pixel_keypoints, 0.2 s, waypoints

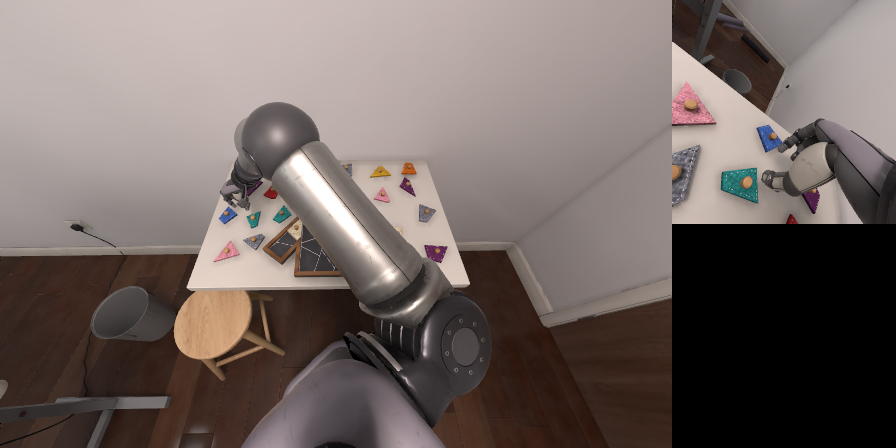R -291 -54 680, 1 57 82, -96 -22 16, 18, tips 12 18 104, 13 61 106, 5 37 61, -9 34 55. Base. Head -40 55. Camera 601, 0 -57 -82

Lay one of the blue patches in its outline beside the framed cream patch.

R372428527397475520383468526t500499501i499500500m500500501r500500500 B500500500 E501500
